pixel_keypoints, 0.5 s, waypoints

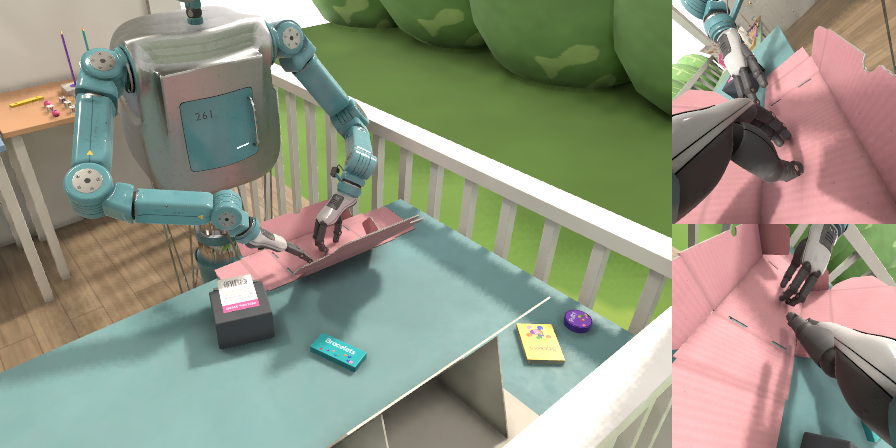R -161 117 1363, -9 85 52, 94 -10 32, 30, tips 55 104 74, 27 143 97, 6 154 101. L -18 48 1477, -1 85 53, 64 -40 66, 36, tips 14 -21 125, 21 -72 125, 4 -72 125. Base. Camera 1628, -2 -84 -55

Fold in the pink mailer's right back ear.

R437510501423575500446570501t499500500i500501499m498500500 L492470504500521506484536502t499500499i500500500m500500500 B500500500
